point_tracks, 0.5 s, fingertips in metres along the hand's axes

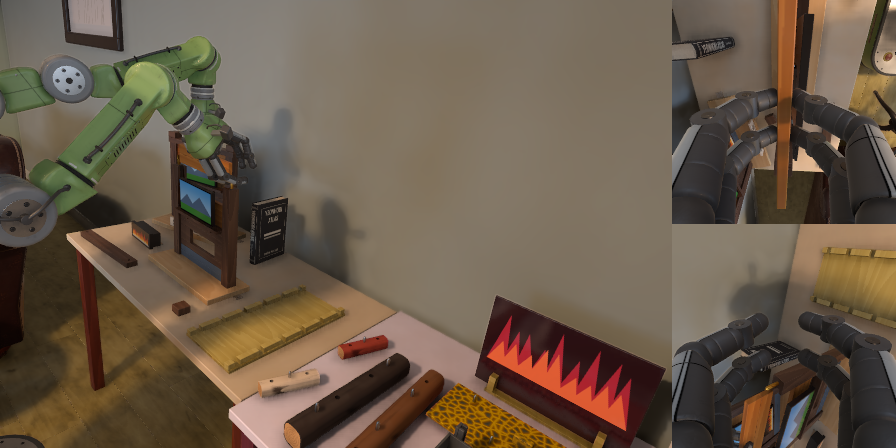R -209 -118 958, 49 53 69, -38 84 -38, 24, tips 18 -20 146, 18 20 147, -18 20 147, -18 -20 147. L -361 -190 1181, -9 93 37, -68 21 -70, 5, tips 19 10 146, 18 -11 146, -18 -11 146, -18 11 146. Base. Camera 627, 11 -93 -35
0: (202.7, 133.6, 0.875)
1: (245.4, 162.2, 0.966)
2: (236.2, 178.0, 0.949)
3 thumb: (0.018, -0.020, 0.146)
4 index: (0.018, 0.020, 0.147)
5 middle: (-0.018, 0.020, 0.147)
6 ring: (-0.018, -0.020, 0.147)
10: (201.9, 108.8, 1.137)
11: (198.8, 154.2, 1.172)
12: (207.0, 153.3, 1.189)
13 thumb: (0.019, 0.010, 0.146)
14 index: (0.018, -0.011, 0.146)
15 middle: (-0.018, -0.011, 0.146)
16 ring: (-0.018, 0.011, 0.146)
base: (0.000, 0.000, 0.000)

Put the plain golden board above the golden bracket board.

0: (202.6, 133.5, 0.875)
1: (245.3, 162.1, 0.966)
2: (236.1, 178.0, 0.949)
10: (202.0, 115.9, 1.143)
11: (199.4, 160.6, 1.180)
12: (205.9, 159.9, 1.194)
13 thumb: (0.019, -0.010, 0.136)
14 index: (0.018, 0.018, 0.131)
15 middle: (-0.018, 0.016, 0.131)
16 ring: (-0.018, -0.017, 0.131)
